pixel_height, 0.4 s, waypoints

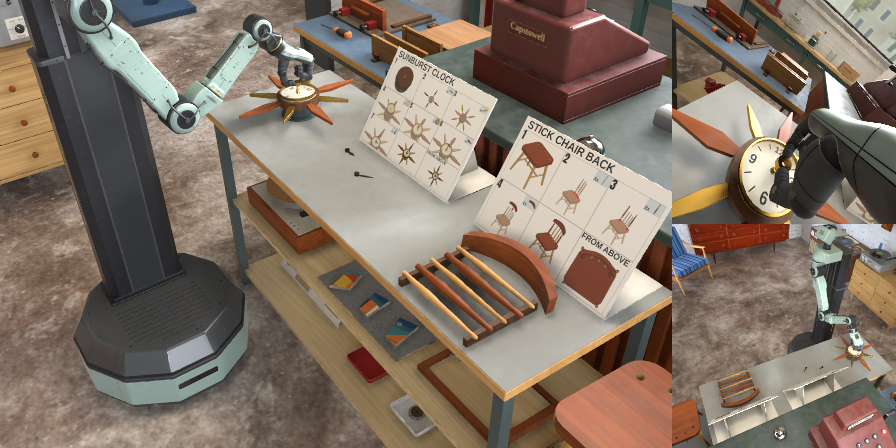R -172 1003 2100, 1 100 1, 86 -1 51, 8, tips 23 36 129, 24 73 131, 8 54 76, -14 52 68. Base. Camera 1105, -3 60 80, 100 5 0

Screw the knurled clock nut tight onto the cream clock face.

R298087091500501500492t501511495i501489494m500499501r500499500 B500500500
